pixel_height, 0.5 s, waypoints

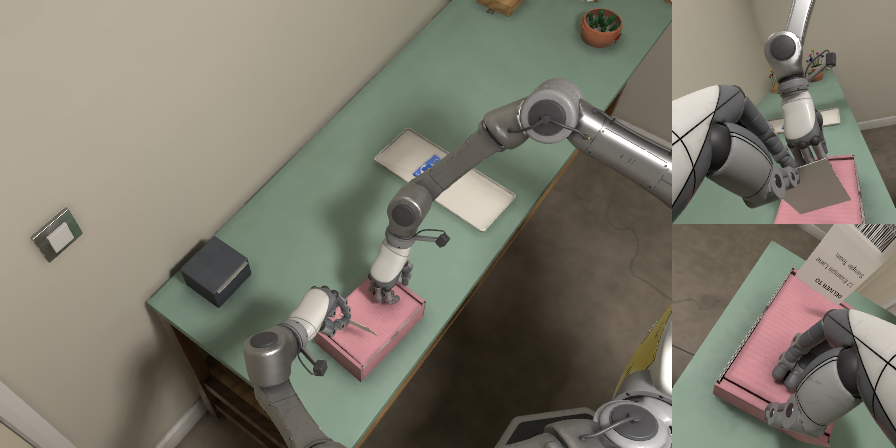R 106 1407 757, 23 97 10, -66 23 -71, 24, tips 15 30 134, 25 72 135, 6 70 134, -11 71 131. L -14 1279 629, 46 85 25, -26 40 -88, 0, tips 17 -41 133, 19 -52 133, 7 -49 68, -12 -46 60. Base. Camera 1500, -2 83 55, 100 3 0

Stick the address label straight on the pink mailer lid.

R410274088500499499505t500500499i500500500m500509504r500501501 L353304219505502499500t502476490i504522488m500500500r500500500 B500500500
